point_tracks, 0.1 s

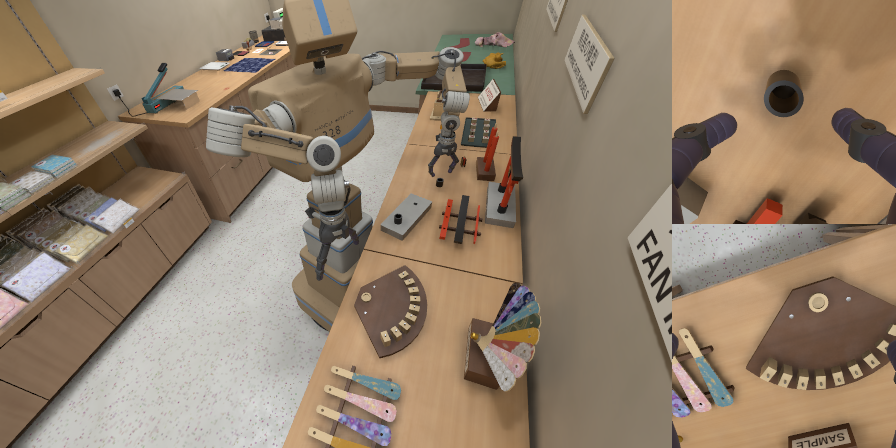R 7 88 822, 10 71 70, 66 -57 49, 126, tips 0 -74 146, 0 74 147. L 455 -223 1333, 10 71 70, 97 -21 7, 59, tips 0 38 146, 0 -37 147. Base. Camera 885, -10 -71 -70
0: (333.1, 224.2, 0.738)
1: (319.0, 274.1, 0.786)
2: (354.9, 239.6, 0.857)
3: (0.000, -0.074, 0.146)
4: (0.000, 0.074, 0.147)
10: (444.5, 146.7, 1.249)
11: (449.1, 169.4, 1.336)
12: (431.8, 173.1, 1.330)
13: (0.000, 0.038, 0.146)
14: (0.000, -0.037, 0.147)
base: (0.000, 0.000, 0.000)

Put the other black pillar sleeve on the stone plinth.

0: (333.0, 224.1, 0.738)
1: (319.0, 274.0, 0.786)
2: (354.9, 239.6, 0.857)
10: (444.5, 147.2, 1.251)
11: (448.6, 170.0, 1.337)
12: (432.4, 173.4, 1.332)
13: (0.000, 0.033, 0.146)
14: (0.000, -0.032, 0.147)
